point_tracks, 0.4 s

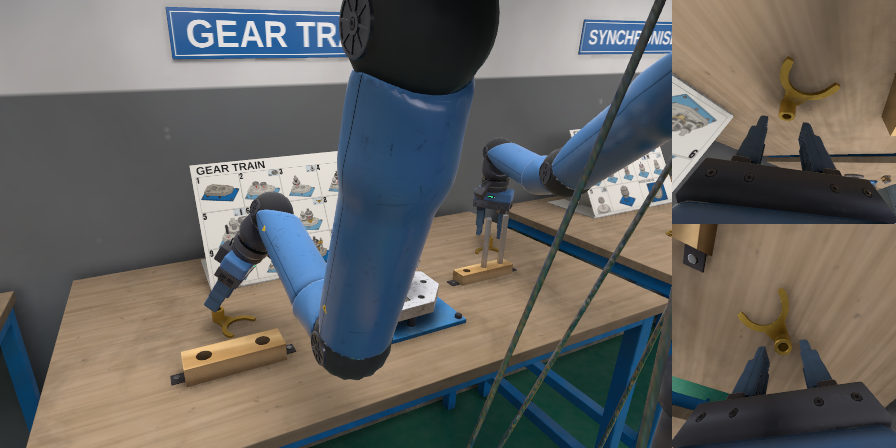R 428 21 1218, 1 94 35, -85 -17 49, 44. L -233 145 874, -53 74 41, -21 35 -91, 44. Base. Camera 493, -1 -94 -35
0: (493.4, 189.0, 1.176)
1: (500.5, 232.7, 1.202)
2: (476.9, 228.5, 1.234)
10: (245.3, 252.6, 0.825)
11: (210.8, 303.9, 0.844)
12: (225.5, 287.8, 0.903)
base: (0.000, 0.000, 0.000)

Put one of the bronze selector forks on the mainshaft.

0: (493.1, 196.8, 1.182)
1: (492.4, 238.5, 1.219)
2: (483.6, 236.9, 1.231)
10: (245.3, 252.7, 0.825)
11: (210.8, 304.0, 0.844)
12: (225.5, 287.9, 0.903)
